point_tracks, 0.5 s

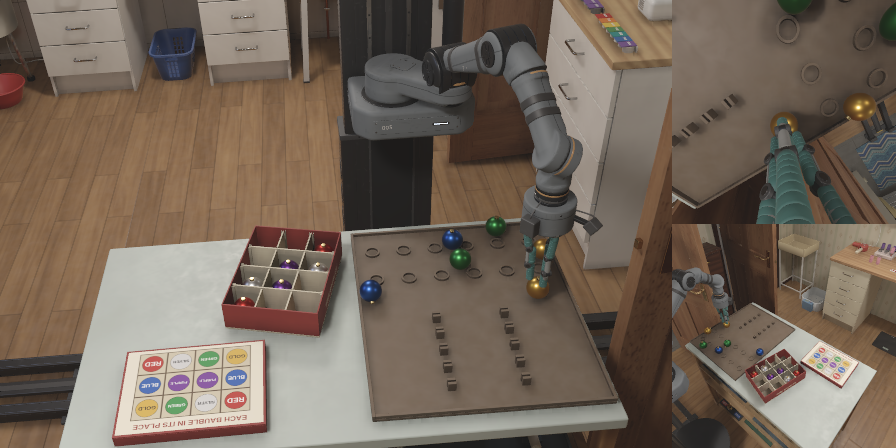R 422 106 1633, 5 79 61, -22 -59 78, 22. Base. Camera 1164, -4 -79 -61
0: (545.2, 228.5, 1.560)
1: (542.9, 280.7, 1.617)
2: (534.3, 267.7, 1.650)
base: (0.000, 0.000, 0.000)

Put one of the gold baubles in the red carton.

0: (545.1, 228.5, 1.560)
1: (541.5, 278.4, 1.622)
2: (535.8, 269.7, 1.644)
